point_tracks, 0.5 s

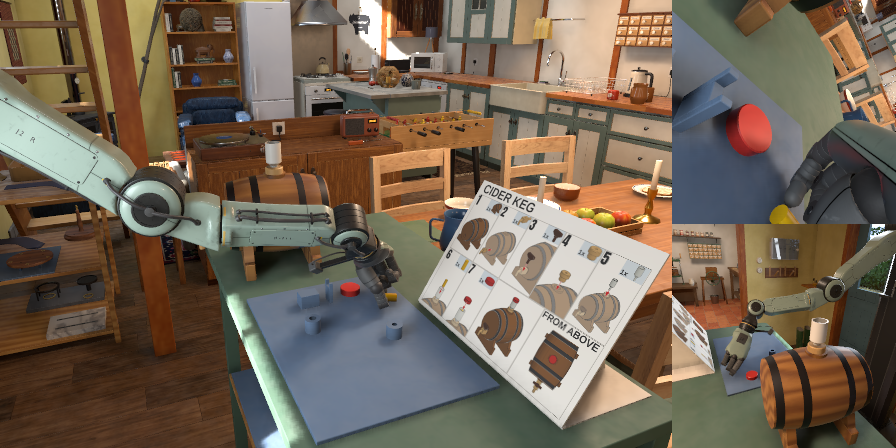R 112 167 1120, 41 86 29, 9 -35 93, 14, tips 22 33 129, 23 80 131, 8 52 90, -13 48 79. Camera 569, -1 -93 -36
0: (363.9, 252.5, 1.086)
1: (385.5, 302.2, 1.105)
2: (385.6, 294.7, 1.136)
3: (0.022, 0.033, 0.129)
4: (0.023, 0.080, 0.131)
5: (0.008, 0.052, 0.090)
6: (-0.013, 0.048, 0.079)

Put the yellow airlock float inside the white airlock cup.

0: (364.0, 252.4, 1.086)
1: (385.7, 301.2, 1.109)
2: (385.7, 295.6, 1.132)
3: (0.022, 0.038, 0.129)
4: (0.024, 0.072, 0.131)
